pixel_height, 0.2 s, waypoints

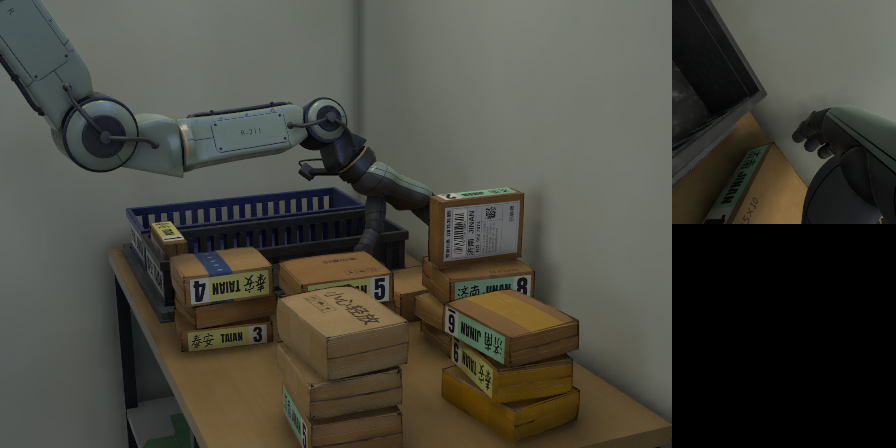R 111 453 1371, 17 93 -33, 89 0 46, 115, tips 19 -31 137, 27 143 138, 5 143 138, -16 143 134. Base. Camera 521, 0 27 96, 100 1 0

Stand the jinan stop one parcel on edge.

R410273048500499500500t500500500i500501500m500499500r500500500 B500500500
